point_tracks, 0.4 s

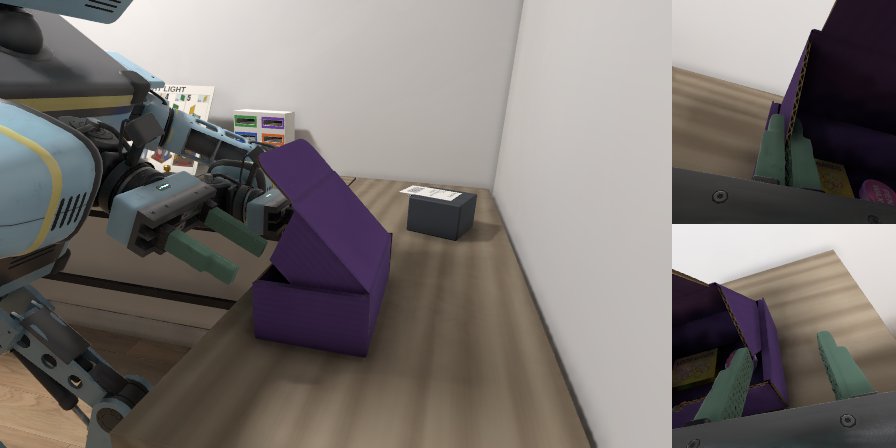R -101 34 446, 86 51 -7, -28 34 -90, 57. L -5 -7 653, 98 14 -16, -20 28 -94, 2. Base. Camera 1096, 4 -95 -32
0: (146.5, 198.0, 0.455)
1: (255.8, 241.7, 0.481)
2: (220.8, 271.3, 0.412)
10: (258.9, 208.2, 0.673)
11: (330.5, 220.5, 0.643)
12: (333.4, 216.6, 0.664)
base: (0.000, 0.000, 0.000)

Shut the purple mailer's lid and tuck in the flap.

0: (132.9, 166.4, 0.410)
1: (250.4, 223.9, 0.441)
2: (217.7, 241.2, 0.367)
10: (258.9, 208.5, 0.672)
11: (330.8, 220.7, 0.644)
12: (333.4, 217.2, 0.663)
